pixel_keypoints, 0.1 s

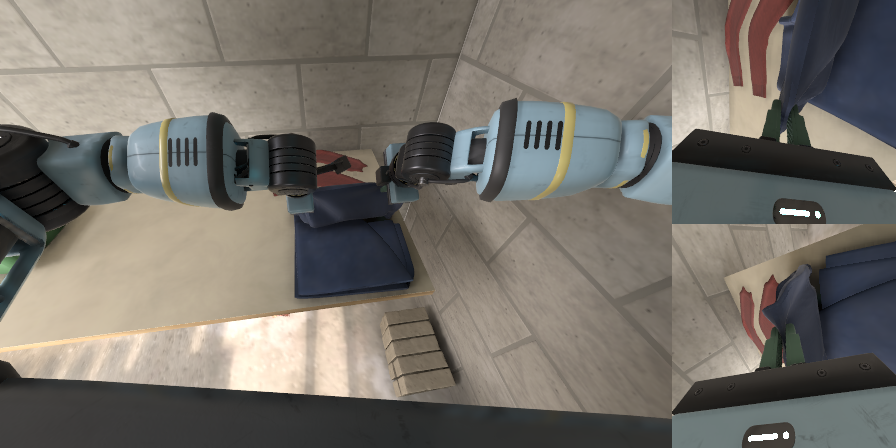R 120 -94 542, -9 4 100, 9 100 -4, 7. L -79 -73 524, -8 3 100, 11 99 -2, 10. Base. Head 3 49. Camera 519, 0 -66 -75

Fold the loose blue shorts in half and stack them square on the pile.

R569429489549441491550452492 L461442489466465492465450491 B500500500 E500500
